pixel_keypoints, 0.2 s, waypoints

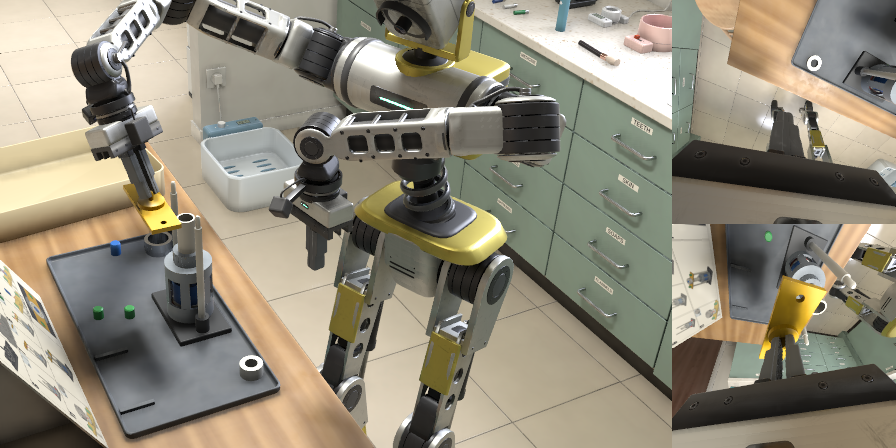R -300 -56 1509, 31 90 31, 53 -43 73, 7. L -31 55 1453, -3 85 53, -62 -43 65, 0. Camera 1909, 4 -84 -54

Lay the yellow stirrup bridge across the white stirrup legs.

R304321514328428515336420512 L481450500475547500483556500
